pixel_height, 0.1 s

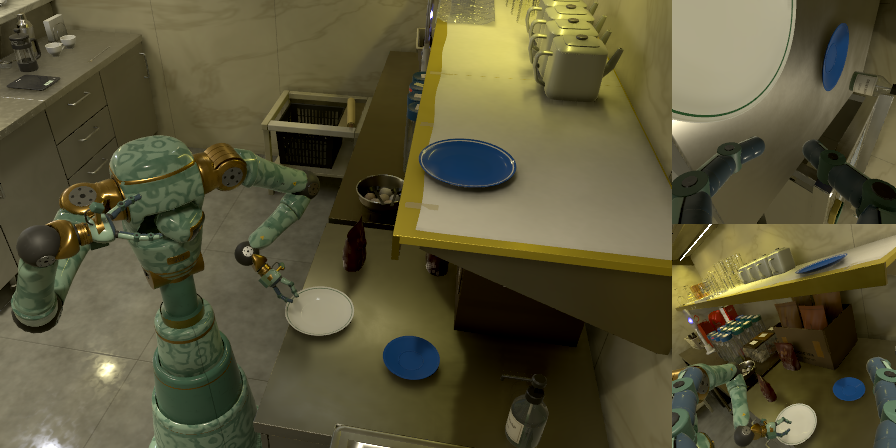R -332 583 824, 82 7 56, 52 28 -80, 83, tips 0 -50 96, 0 49 97. L -120 1089 1157, 72 57 -40, 53 -82 -22, 20, tips 0 15 96, 0 -15 97. Camera 1201, 0 59 81, 100 0 0

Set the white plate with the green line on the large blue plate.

R146216618 L284291091503503500499t500500501i500500501
